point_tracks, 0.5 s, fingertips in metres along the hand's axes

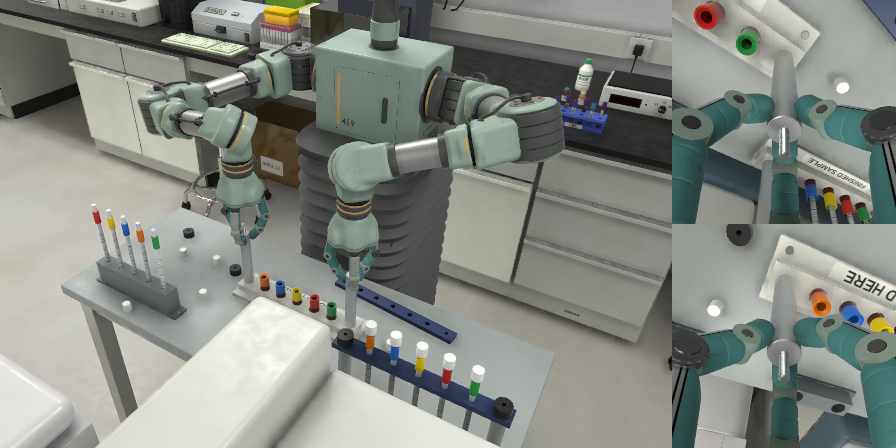R -190 22 1160, -1 82 57, 78 37 -51, 15, tips 0 -16 146, 14 7 146, -13 8 146. L 29 101 1053, -1 82 57, 84 -30 45, 15, tips 0 16 146, 14 -8 146, -13 -7 146. Base. Camera 831, 1 -82 -57
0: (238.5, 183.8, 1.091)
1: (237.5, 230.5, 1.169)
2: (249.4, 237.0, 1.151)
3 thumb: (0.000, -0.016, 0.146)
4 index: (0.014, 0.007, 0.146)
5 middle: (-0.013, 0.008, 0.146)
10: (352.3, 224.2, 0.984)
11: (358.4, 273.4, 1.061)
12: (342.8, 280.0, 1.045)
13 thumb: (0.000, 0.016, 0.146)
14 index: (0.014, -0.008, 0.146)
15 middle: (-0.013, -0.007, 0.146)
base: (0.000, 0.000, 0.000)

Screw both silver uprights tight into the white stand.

0: (238.6, 183.4, 1.091)
1: (242.6, 230.5, 1.168)
2: (244.7, 236.1, 1.152)
3 thumb: (0.000, 0.005, 0.135)
4 index: (-0.011, -0.006, 0.129)
5 middle: (0.011, -0.009, 0.128)
10: (352.0, 223.3, 0.984)
11: (355.0, 273.9, 1.057)
12: (345.8, 277.6, 1.048)
13 thumb: (0.000, -0.003, 0.135)
14 index: (-0.010, 0.007, 0.129)
15 middle: (0.012, 0.006, 0.128)
